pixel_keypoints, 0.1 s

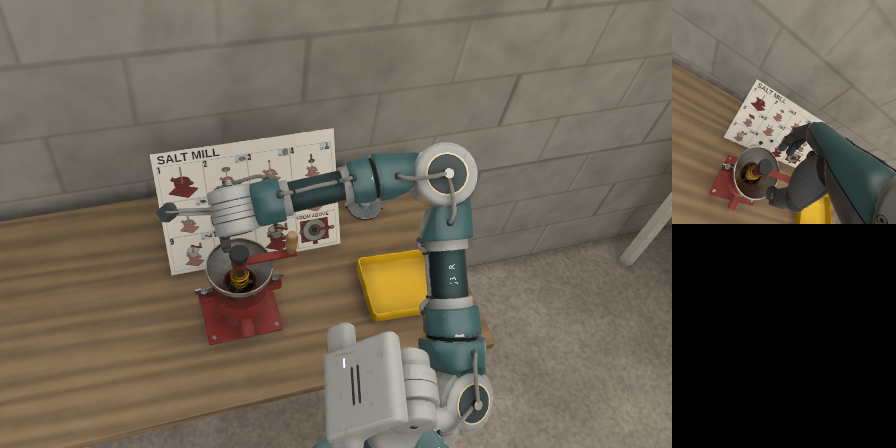R -201 12 1231, -11 60 79, -11 -80 59, 53, tips 15 12 124, 24 80 126, 6 81 125, -10 40 66, -21 39 60. Base. Camera 2153, 10 -59 -80

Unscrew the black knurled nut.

R390446514389528516394488511t500503500i500498500m500498500r500501500l500501498 B500500500
